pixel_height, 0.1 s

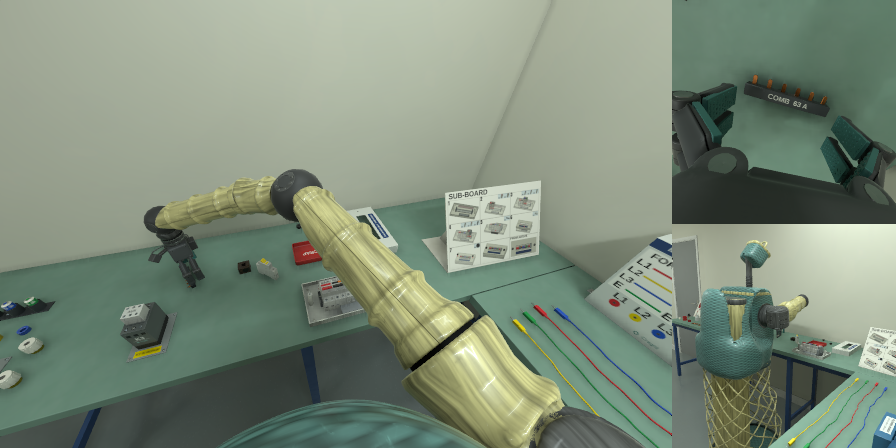R -524 644 539, 1 100 0, -62 1 78, 112. Base. Camera 675, 0 62 78, 100 0 0

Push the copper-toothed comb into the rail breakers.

R194272012500500500500 B500500500
